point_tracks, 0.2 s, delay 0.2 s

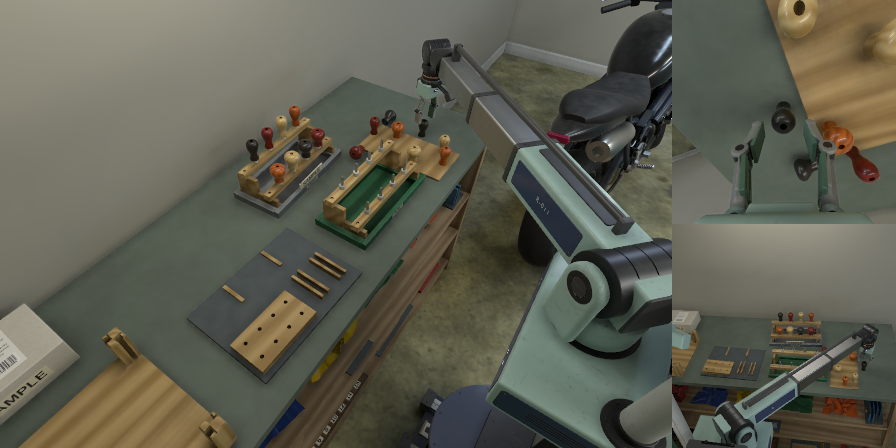R 306 -370 1413, 1 68 74, -82 42 -38, 50. Base. Camera 1732, -1 -68 -74
0: (429.6, 83.3, 1.325)
1: (431.3, 112.3, 1.426)
2: (416.3, 118.9, 1.400)
base: (0.000, 0.000, 0.000)

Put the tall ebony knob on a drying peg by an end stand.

0: (428.1, 91.4, 1.346)
1: (429.9, 119.5, 1.448)
2: (415.1, 126.1, 1.421)
